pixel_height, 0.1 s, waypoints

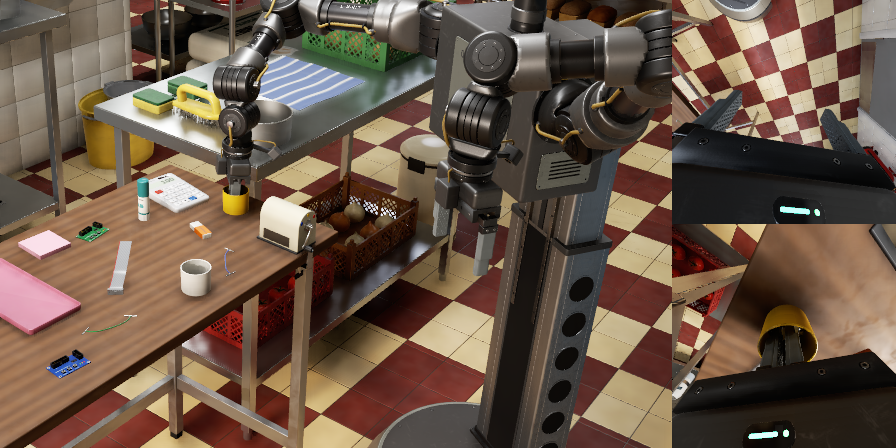R -168 1076 2023, -5 100 -1, 24 0 -97, 6. L 229 742 1291, 0 100 0, 40 0 -92, 110. Base. Camera 1092, 3 48 87, 100 -6 0

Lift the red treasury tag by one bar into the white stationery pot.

R233202015500500500497 L459246351 B500500500
